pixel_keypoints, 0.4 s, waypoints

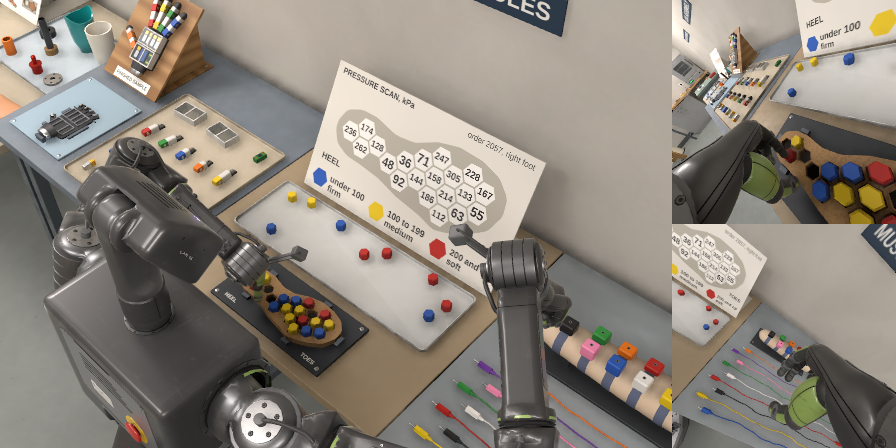R 270 155 1254, -11 77 63, 71 -38 59, 38, tips 15 21 124, 24 73 125, 6 73 125, -10 40 66, -21 39 59. L -167 130 1743, 4 68 73, 27 69 -67, 18, tips 15 -22 125, 15 -67 124, 6 -43 74, -10 -40 66, -21 -39 60. Base. Camera 1373, -4 -70 -71

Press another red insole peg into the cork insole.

R700563501669664502689640500t500500500i500501500m500500500r500500500l500500500 L417526498426598496421574498t500500500i499493502m500500501r500500500l500500500 B500500500
